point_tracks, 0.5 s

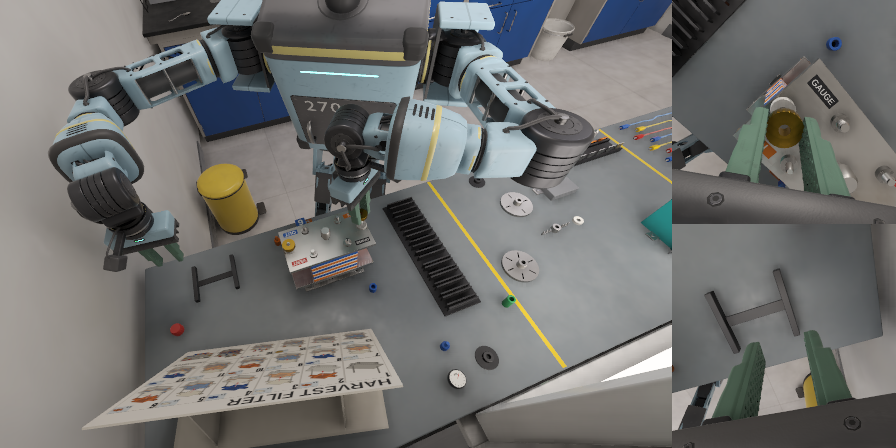R -361 72 659, 4 57 82, -96 23 -12, 33. L 55 -23 675, 16 64 75, -57 68 -45, 26. Base. Camera 726, -4 -57 -82
0: (135.7, 224.8, 0.561)
1: (180.0, 253.5, 0.662)
2: (154.7, 259.6, 0.655)
10: (353.4, 171.0, 0.585)
11: (354.0, 219.6, 0.665)
12: (365.2, 205.7, 0.686)
base: (0.000, 0.000, 0.000)

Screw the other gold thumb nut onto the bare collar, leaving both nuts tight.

0: (135.8, 224.8, 0.560)
1: (180.1, 253.5, 0.662)
2: (154.8, 259.6, 0.655)
10: (354.5, 177.6, 0.597)
11: (357.4, 220.2, 0.683)
12: (362.1, 214.3, 0.693)
